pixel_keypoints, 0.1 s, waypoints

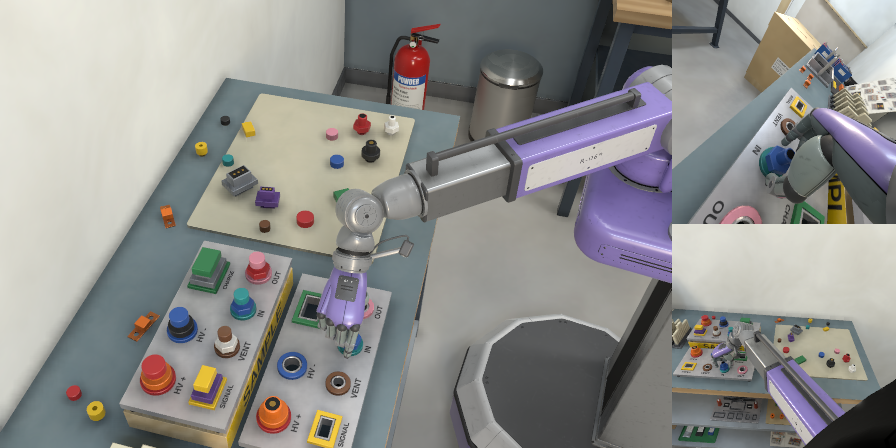R 26 198 1240, -2 68 73, -22 71 -67, 26, tips 15 16 122, 16 78 123, 6 36 87, -8 32 78, -18 32 70. Base. Camera 1086, 1 -69 -72

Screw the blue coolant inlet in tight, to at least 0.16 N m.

R515605500506656496521678503t500501500i499499500m500499499r500499499l501500500 B500500500
